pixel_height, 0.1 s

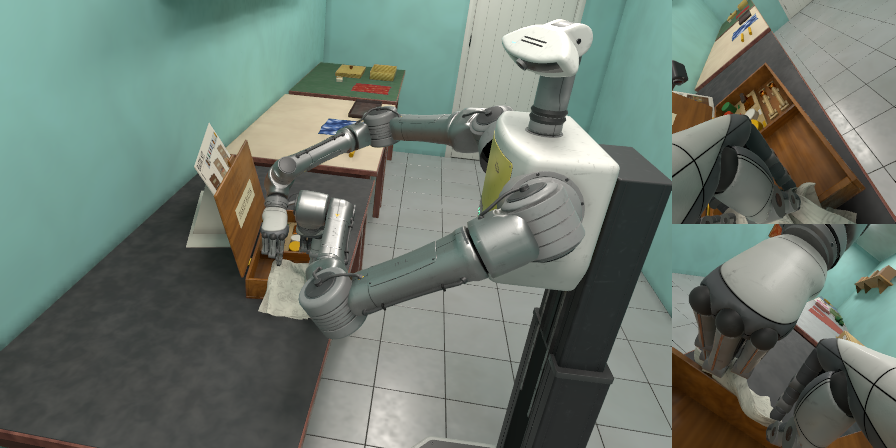R -114 761 1222, -1 98 -20, -2 -20 -98, 1, tips 15 29 134, 20 44 132, 7 49 68, -11 47 60. L -19 761 1217, -5 99 -11, -2 -11 -99, 0, tips 16 -36 135, 19 -52 135, 7 -49 67, -11 -46 60. Base. Camera 868, 3 46 89, 100 -6 0

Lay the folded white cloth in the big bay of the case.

R278257095499500500499t503528491i504481488m500500500r500499500 L312260096501500501500t504469488i506528485m500500500r500500500 B500500500
